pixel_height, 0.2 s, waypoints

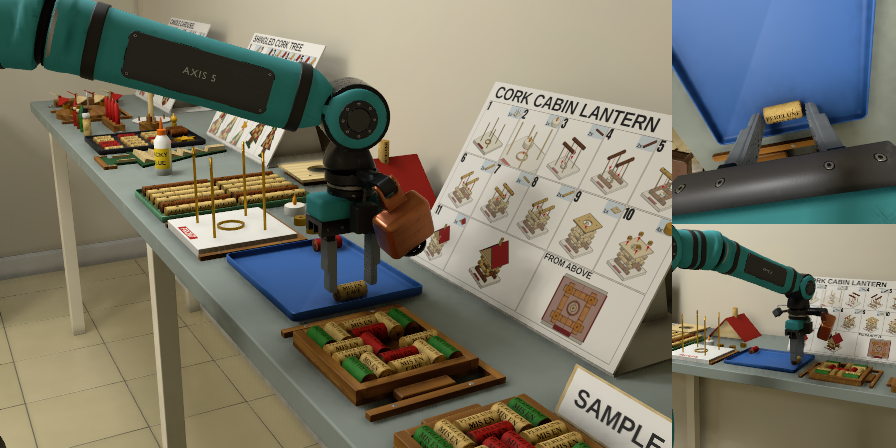R 20 400 988, 0 100 0, 89 0 46, 50. Camera 431, 0 31 95, 100 0 0

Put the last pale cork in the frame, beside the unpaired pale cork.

R350278031500500500490
